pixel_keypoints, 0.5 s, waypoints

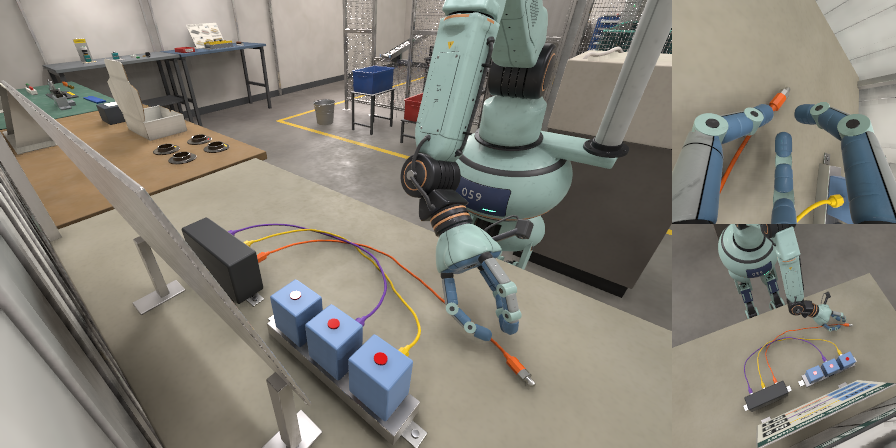R 229 143 475, 28 89 -37, -75 -3 -66, 25, tips 0 -21 147, 18 10 146, -18 10 146. Base. Camera 432, -4 -84 -55

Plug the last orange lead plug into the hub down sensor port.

R636579472681696469670707473t500501500i500500500m501500500
